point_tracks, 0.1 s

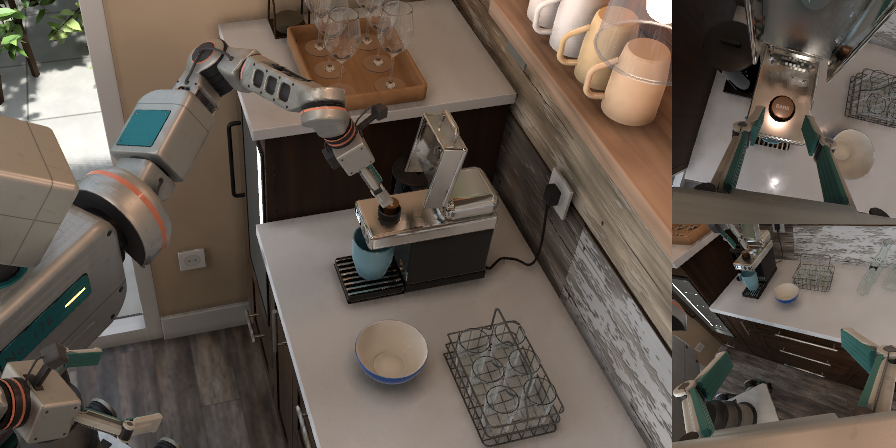R -300 237 1217, 60 5 80, 68 50 -54, 144. L 89 -74 1735, 43 53 73, 30 68 -67, 55. Camera 1460, 3 -71 -71
0: (55.2, 396.3, 1.121)
1: (96.8, 354.0, 1.261)
2: (159.1, 422.3, 1.173)
10: (354.0, 152.7, 1.647)
11: (384.2, 199.2, 1.710)
12: (372.1, 175.2, 1.760)

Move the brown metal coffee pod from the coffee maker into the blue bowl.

0: (55.1, 396.4, 1.121)
1: (96.7, 354.0, 1.261)
2: (159.0, 422.4, 1.173)
10: (354.1, 153.1, 1.648)
11: (384.4, 199.6, 1.711)
12: (372.3, 175.5, 1.761)
